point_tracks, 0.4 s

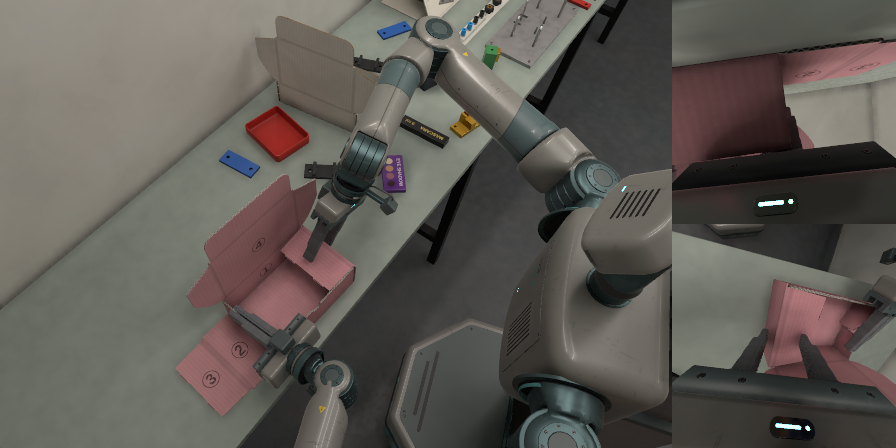R -36 49 1077, -33 65 68, -55 46 -70, 58. L -196 181 1012, -76 -38 53, -62 67 -40, 2. Base. Camera 1825, 1 -51 -86
0: (337.1, 208.1, 0.995)
1: (328.4, 237.2, 1.104)
2: (307.5, 255.1, 1.049)
10: (279.0, 343.8, 0.949)
11: (233.2, 317.5, 1.008)
12: (240.8, 309.4, 1.017)
base: (0.000, 0.000, 0.000)

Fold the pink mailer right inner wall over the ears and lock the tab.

0: (323.5, 233.1, 1.006)
1: (326.6, 246.2, 1.125)
2: (309.1, 265.7, 1.100)
10: (277.7, 345.0, 0.952)
11: (232.3, 318.5, 1.011)
12: (239.3, 311.0, 1.019)
base: (0.000, 0.000, -0.001)
